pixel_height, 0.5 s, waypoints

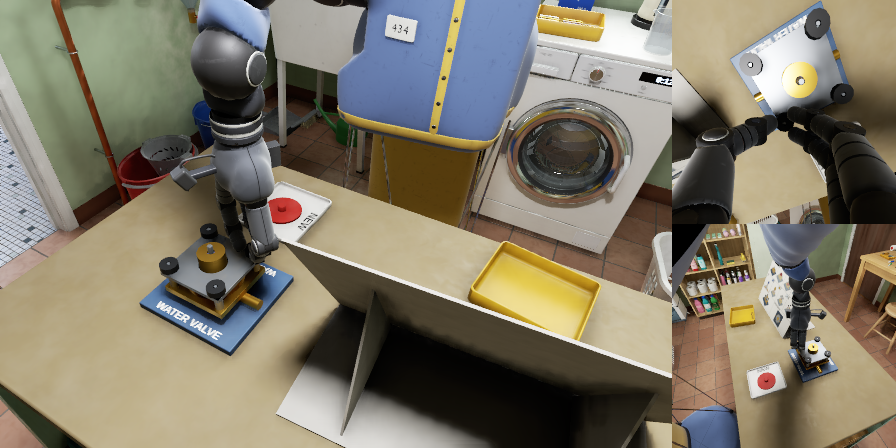R -108 455 472, 0 100 0, -49 0 87, 12, tips 0 -20 176, 15 13 176, -15 17 177. Camera 552, 2 66 75, 100 -3 0

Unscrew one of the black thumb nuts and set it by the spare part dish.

R253241095501386499488t500505499i500503502m500500499
